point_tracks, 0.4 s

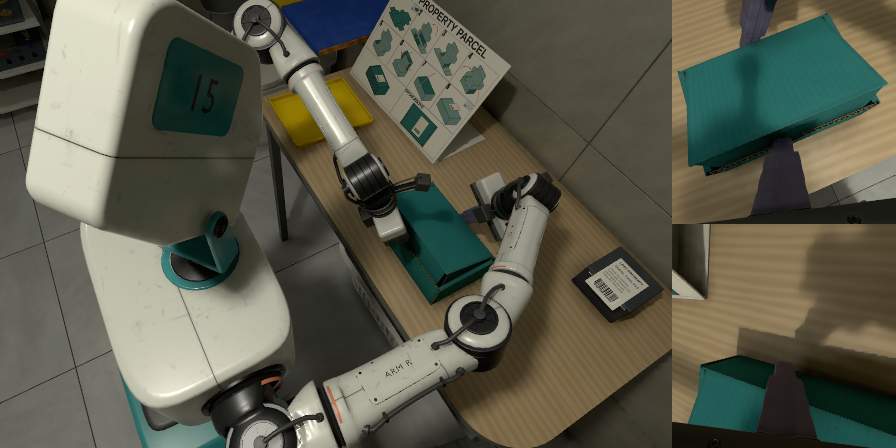R 296 -14 1004, -22 15 97, 41 91 -4, 0. L 139 29 923, 35 41 84, 25 83 -50, 0. Base. Camera 891, 5 -53 -85
0: (490.7, 208.0, 0.888)
1: (459.8, 213.3, 1.004)
2: (463.4, 221.1, 1.004)
10: (385.9, 212.4, 0.822)
11: (401.3, 240.2, 0.918)
12: (398.3, 232.4, 0.928)
base: (0.000, 0.000, 0.000)

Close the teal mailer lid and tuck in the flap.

0: (520.3, 198.9, 0.824)
1: (484.0, 203.4, 0.941)
2: (487.5, 211.9, 0.940)
10: (380.8, 204.8, 0.785)
11: (397.5, 234.6, 0.881)
12: (394.4, 226.5, 0.892)
